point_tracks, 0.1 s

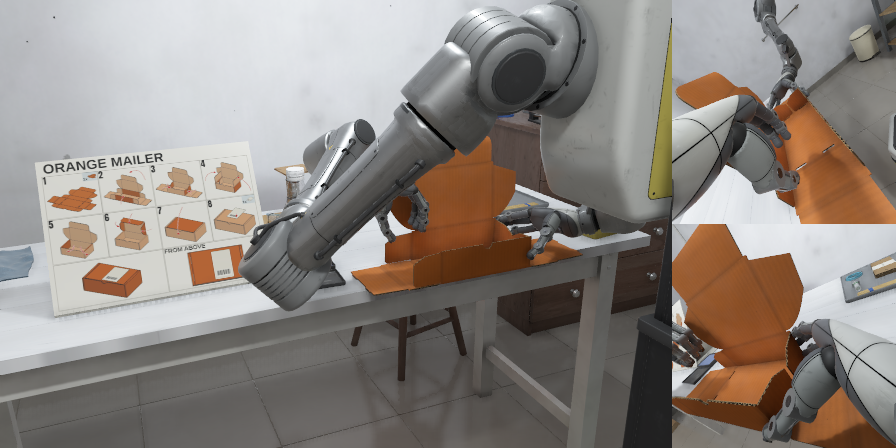R 381 37 1315, -83 54 -13, -35 -32 88, 104, tips 8 -13 131, 27 132 124, 8 130 126, -13 120 128. L 144 12 1234, 27 85 44, -90 39 -20, 45, tips 13 -17 134, 25 -80 136, 7 -76 135, -11 -75 131. Base. Camera 1263, -3 -95 -32
0: (554.0, 210.3, 1.331)
1: (528.7, 250.5, 1.260)
2: (494.2, 230.8, 1.369)
3: (0.008, -0.013, 0.131)
4: (0.027, 0.132, 0.124)
5: (0.008, 0.130, 0.126)
6: (-0.013, 0.120, 0.128)
10: (392.2, 176.4, 1.180)
11: (391.6, 235.2, 1.227)
12: (419.6, 222.6, 1.240)
13: (0.013, -0.017, 0.134)
14: (0.025, -0.080, 0.136)
15: (0.007, -0.076, 0.135)
16: (-0.011, -0.075, 0.131)
base: (0.000, 0.000, 0.000)

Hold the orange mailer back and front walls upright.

0: (554.0, 212.3, 1.331)
1: (529.1, 252.3, 1.260)
2: (494.3, 233.1, 1.369)
3: (0.012, 0.027, 0.133)
4: (0.024, 0.107, 0.132)
5: (0.004, 0.108, 0.131)
6: (-0.012, 0.115, 0.130)
10: (371.6, 184.8, 1.178)
11: (380.6, 239.8, 1.233)
12: (403.6, 226.3, 1.240)
13: (0.014, -0.022, 0.134)
14: (0.025, -0.074, 0.136)
15: (0.007, -0.071, 0.135)
16: (-0.011, -0.070, 0.131)
